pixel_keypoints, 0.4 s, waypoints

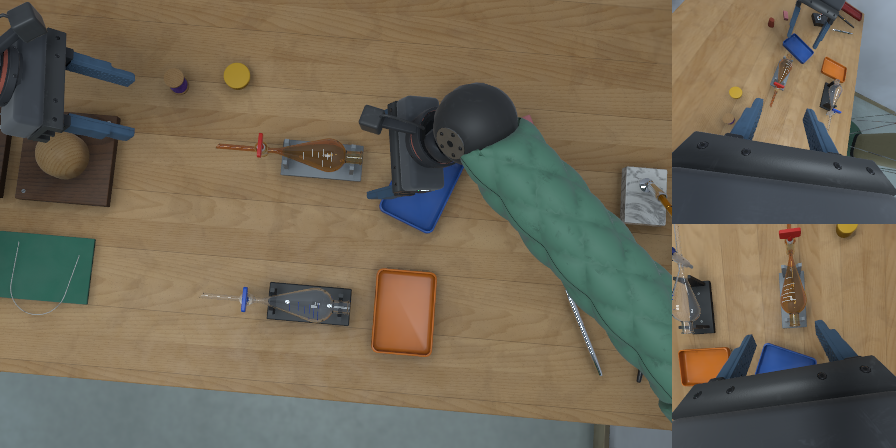R 53 -87 863, -46 9 89, -5 -100 7, 83. L -247 -137 734, 72 11 69, 7 97 -23, 57. Camera 971, 0 -11 -99

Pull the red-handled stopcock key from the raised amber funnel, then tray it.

R569363531515437523521334526 L187252522293350511302257506
